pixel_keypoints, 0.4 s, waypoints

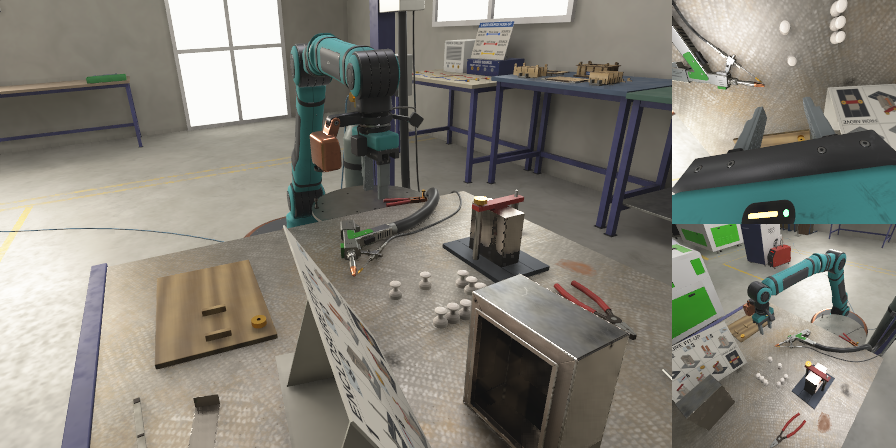R 81 -73 920, 6 91 41, 40 35 -85, 52. Camera 562, -5 -91 -40

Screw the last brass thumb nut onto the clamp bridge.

R456368420452454421472469425
